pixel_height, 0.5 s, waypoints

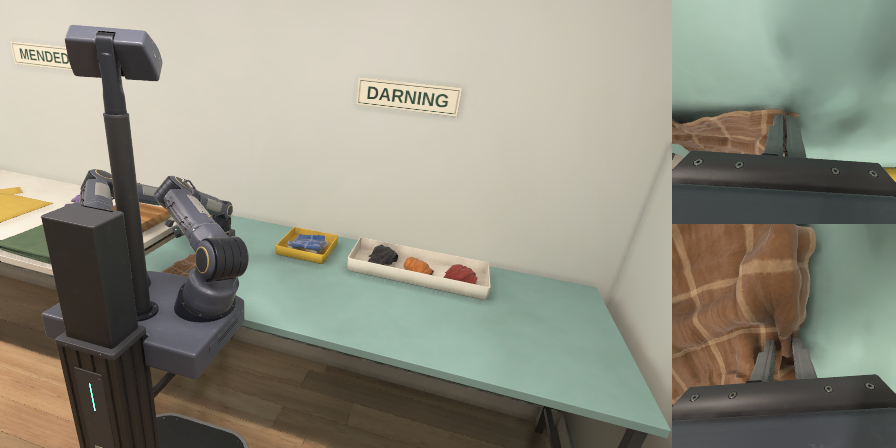R -395 847 1520, 0 100 1, 43 -1 90, 21. L -517 839 1588, 47 85 -25, 47 0 88, 2. Base. Camera 861, 3 40 92, 100 -8 0

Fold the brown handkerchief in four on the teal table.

R221260010498500501491 L197247022500500500502 B500500500
